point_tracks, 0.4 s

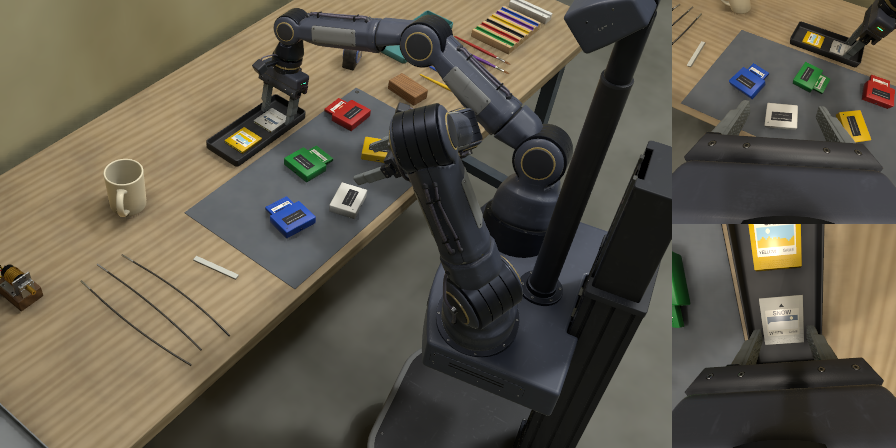R -138 -263 2058, -19 78 60, -78 -49 39, 64. L 68 -126 1782, -75 23 62, 34 -67 66, 97. Base. Camera 1340, 6 -69 -73
0: (284.6, 66.9, 1.987)
1: (290.1, 119.8, 2.042)
2: (263.4, 104.1, 2.075)
10: (415.8, 145.0, 1.708)
11: (376.9, 144.3, 1.821)
12: (359.1, 179.7, 1.744)
base: (0.000, 0.000, 0.000)

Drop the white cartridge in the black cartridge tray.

0: (285.0, 58.7, 1.970)
1: (290.5, 112.3, 2.025)
2: (263.5, 96.5, 2.058)
10: (415.7, 145.0, 1.708)
11: (376.9, 144.3, 1.821)
12: (359.0, 179.8, 1.743)
